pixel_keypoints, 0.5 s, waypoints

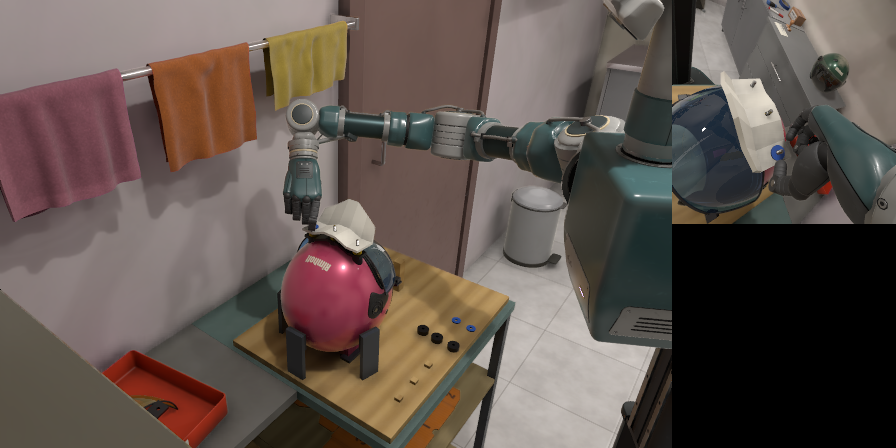R -52 2 1144, -1 87 49, 5 49 -87, 18, tips 17 25 106, 17 71 107, 6 44 74, -10 41 64, -22 40 58. Base. Camera 1639, 0 -87 -50

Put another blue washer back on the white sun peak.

R490392456490469457490480460t500500500i500498500m500500499r500499502l500499501 B500500500
